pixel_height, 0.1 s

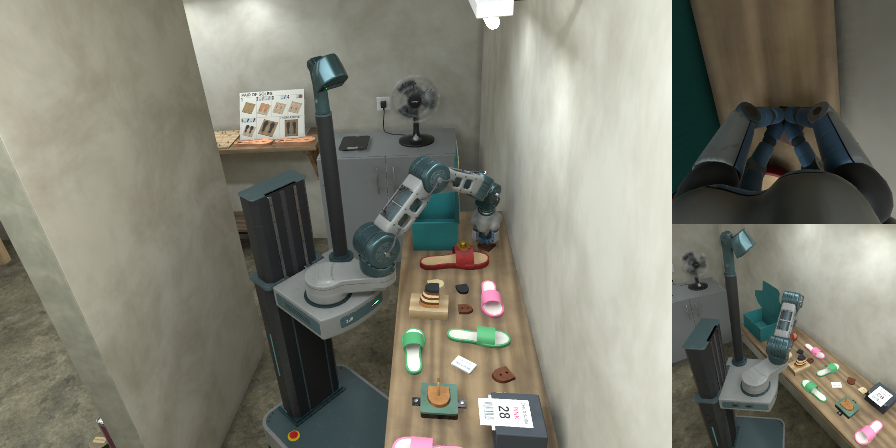R 446 1043 1602, 10 94 32, 48 23 -85, 7, tips 0 -13 158, 13 0 158, 0 13 158, -14 0 158. Base. Camera 1073, -5 50 87, 99 11 0

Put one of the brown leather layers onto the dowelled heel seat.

R485237035500500500502t500500500i499500500m500502501r498500501 B500500500
